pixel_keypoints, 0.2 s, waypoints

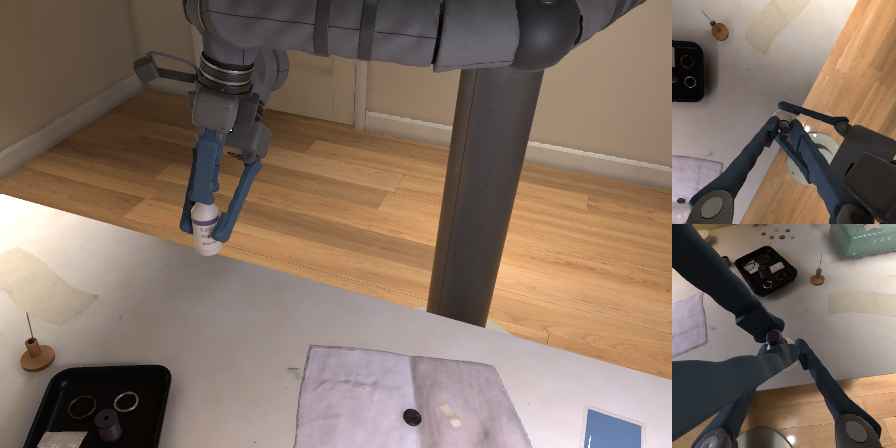R -186 4 866, -27 96 -12, -93 -23 29, 35. L -179 -50 830, -27 76 58, 6 -59 80, 15. Camera 607, 1 -80 -59

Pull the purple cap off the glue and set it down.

R394385500384508502356497499 L383318492370428486366440499
